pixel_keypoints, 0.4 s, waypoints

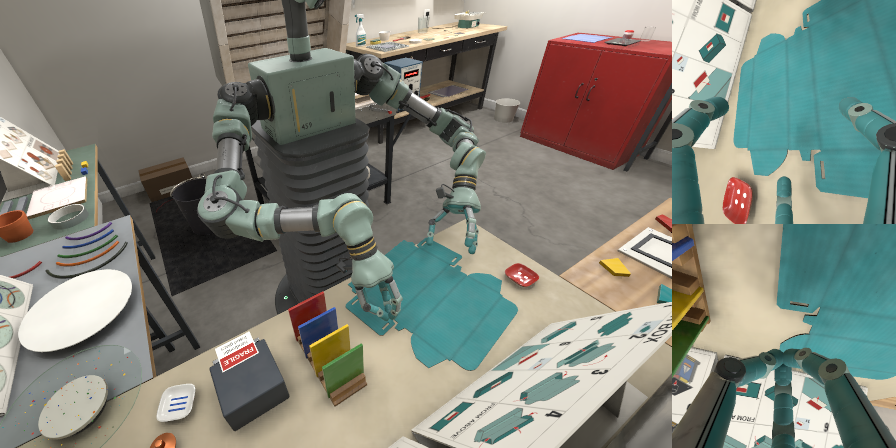R 117 196 714, 38 89 24, 89 -42 17, 0, tips 0 -8 147, 7 3 147, -7 3 147. L 318 53 849, -19 97 -15, -88 -10 46, 120, tips 0 68 147, 59 -34 147, -59 -34 147. Base. Camera 1549, -7 -78 -63

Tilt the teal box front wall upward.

R540585501556655502564649502t500504499i496497497m505496497 L624466499594526496646536502t500500500i499500500m501500500 B500500500
